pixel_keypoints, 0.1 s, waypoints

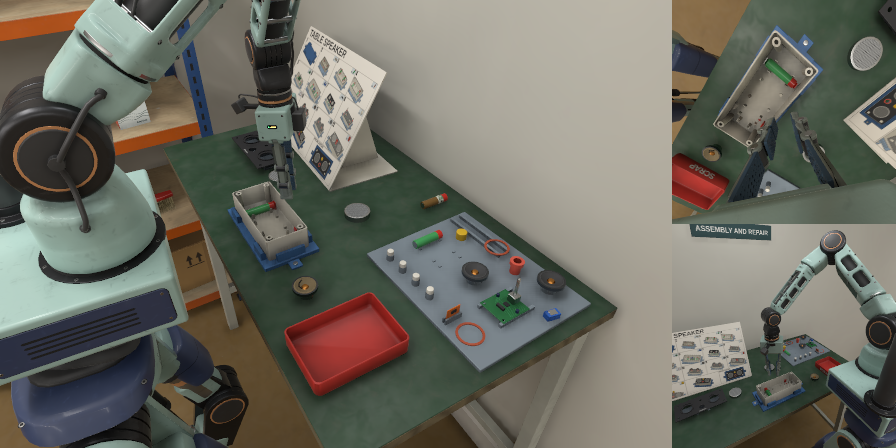R -101 -81 975, 6 81 59, 12 -59 80, 26. Base. Camera 635, -3 -79 -62

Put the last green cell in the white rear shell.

R482367485480455486496442475 B500500500
